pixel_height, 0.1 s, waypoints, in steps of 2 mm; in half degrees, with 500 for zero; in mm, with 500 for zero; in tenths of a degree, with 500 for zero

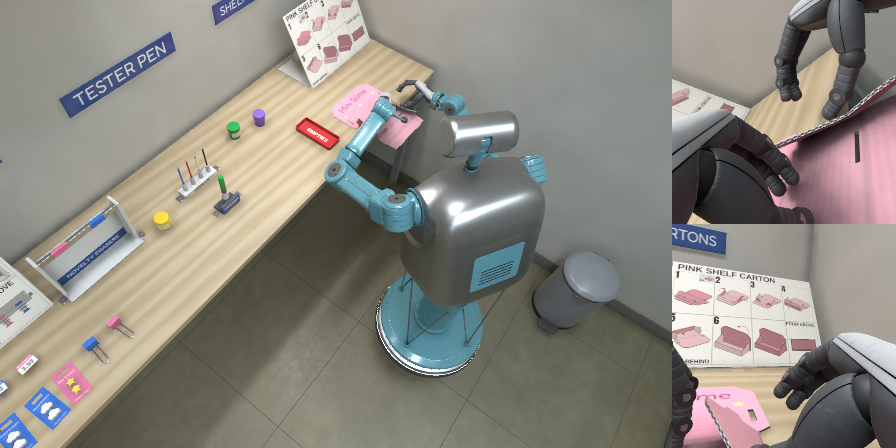R 336 1277 1426, -76 63 14, -21 -44 87, 46, tips 16 17 125, 21 78 126, 4 78 126. L 260 1299 1359, 3 96 28, -10 29 -95, 22, tips 15 -28 125, 21 -65 125, 4 -66 125. Base. Camera 2143, 5 84 53, 100 -5 0

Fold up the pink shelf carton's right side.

R401096431500499499517t497482500i500499500m500500500 L382113417499499500512t502513502i500500500m500501500 B500500500
